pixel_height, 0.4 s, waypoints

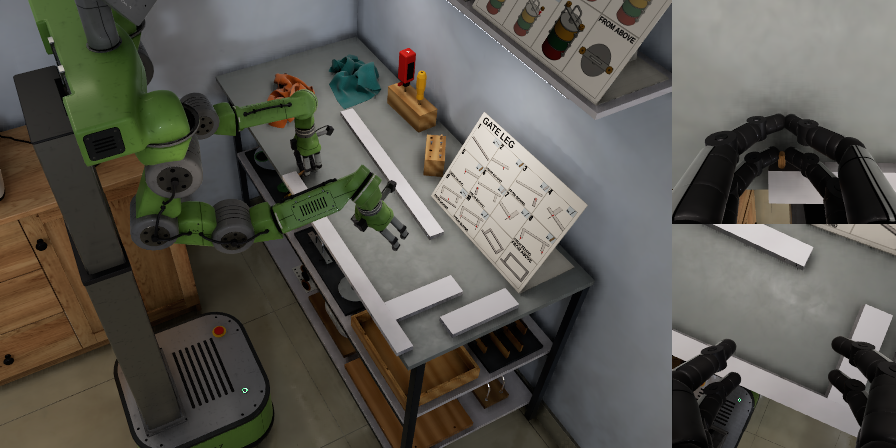R 108 1304 1193, 24 93 29, 77 0 -63, 90, tips 18 -53 147, 18 53 146, -18 53 147, -18 -53 146. L -96 1442 1584, 3 100 1, 44 0 -90, 0, tips 18 6 146, 18 -6 146, -18 -11 147, -18 8 147. Base. Camera 1463, -1 73 68, 100 1 0

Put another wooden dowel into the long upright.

R381230159500500500501t500500500i500500500m500500500r500500500 L308168021500500500521t500512501i500487500m500492499r500512499 B500500500
